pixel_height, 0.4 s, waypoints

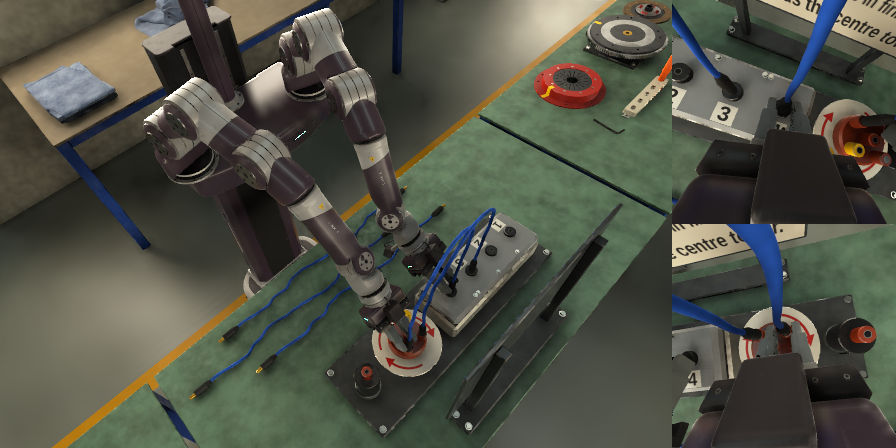R 66 927 347, 44 77 -47, -73 0 -68, 22. L 180 933 484, 58 69 -44, -60 -1 -80, 22. Base. Camera 1066, -8 81 58, 100 9 0

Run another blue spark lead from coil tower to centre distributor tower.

R396334150499500500507 L443276145499500500500 B500500500
